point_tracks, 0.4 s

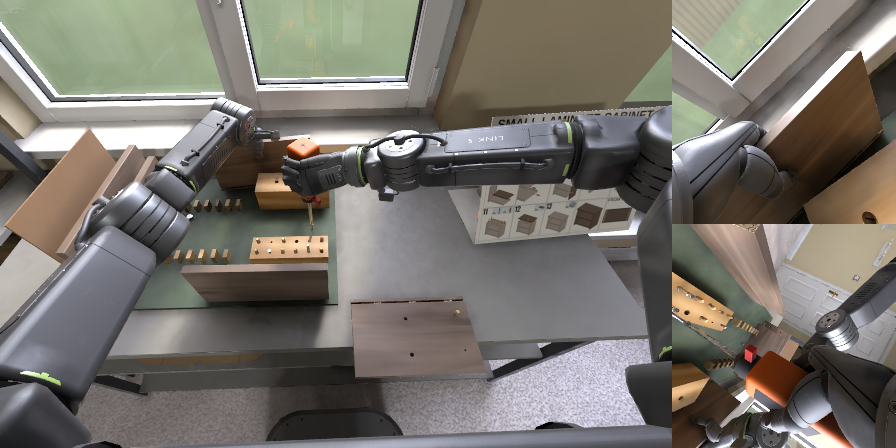R -72 -97 527, -58 -38 72, -76 57 -32, 25, tips 13 11 105, 17 55 106, 4 43 100, -11 41 96, -23 48 90. L -201 -177 767, 0 61 79, 8 79 -61, 9, tips 14 -30 104, 18 -52 106, 2 -51 105, -10 -53 102, -24 -54 92. Base. Head -2 52. Camera 1343, 0 -61 -79
0: (333.7, 190.3, 0.441)
1: (305.8, 164.7, 0.535)
2: (286.1, 177.1, 0.520)
3: (0.013, 0.011, 0.105)
4: (0.017, 0.055, 0.106)
5: (0.004, 0.043, 0.100)
6: (-0.011, 0.041, 0.096)
7: (-0.023, 0.048, 0.090)
10: (249.9, 116.9, 0.672)
11: (259.9, 160.8, 0.758)
12: (260.7, 153.8, 0.776)
13: (0.014, -0.030, 0.104)
14: (0.018, -0.052, 0.106)
15: (0.002, -0.051, 0.105)
16: (-0.010, -0.053, 0.102)
17: (-0.024, -0.054, 0.092)
base: (0.000, 0.000, 0.000)
head: (-0.035, 0.907)

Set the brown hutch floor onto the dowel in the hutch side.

0: (333.7, 190.0, 0.441)
1: (302.6, 166.5, 0.532)
2: (289.4, 174.8, 0.522)
3: (0.010, 0.034, 0.103)
4: (0.017, 0.040, 0.102)
5: (0.004, 0.032, 0.093)
6: (-0.008, 0.033, 0.091)
7: (-0.021, 0.041, 0.087)
10: (246.1, 101.9, 0.643)
11: (257.0, 148.2, 0.732)
12: (257.7, 143.4, 0.744)
13: (0.021, -0.076, 0.068)
14: (0.016, -0.022, 0.089)
15: (0.004, -0.036, 0.098)
16: (-0.010, -0.054, 0.102)
head: (-0.037, 0.907)
